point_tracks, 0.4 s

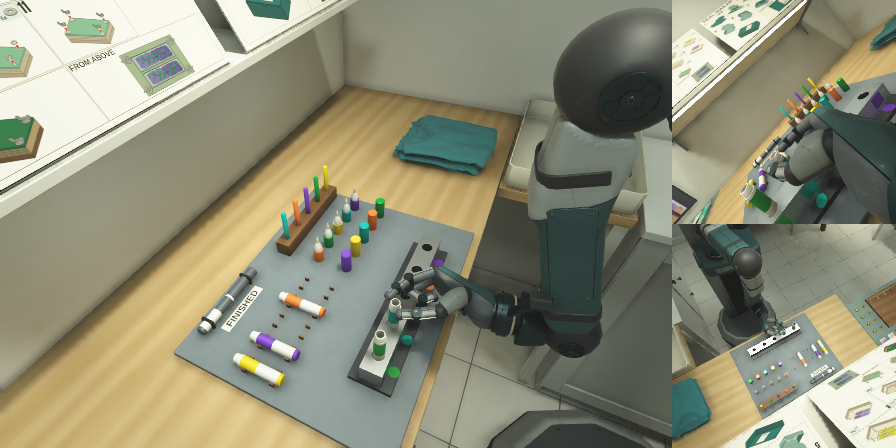R 94 119 580, -95 27 -16, -30 -62 73, 12, tips 16 28 125, 15 65 126, 7 45 63. Camera 1383, -4 -73 -68
0: (469.7, 279.1, 0.599)
1: (402.5, 310.6, 0.568)
2: (393.7, 294.3, 0.591)
3: (0.016, 0.028, 0.125)
4: (0.015, 0.065, 0.126)
5: (0.007, 0.045, 0.063)

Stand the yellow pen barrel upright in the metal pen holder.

0: (457.0, 251.4, 0.551)
1: (390.6, 304.5, 0.523)
2: (372.2, 271.5, 0.564)
3: (0.015, 0.009, 0.124)
4: (0.015, 0.085, 0.126)
5: (0.007, 0.043, 0.073)
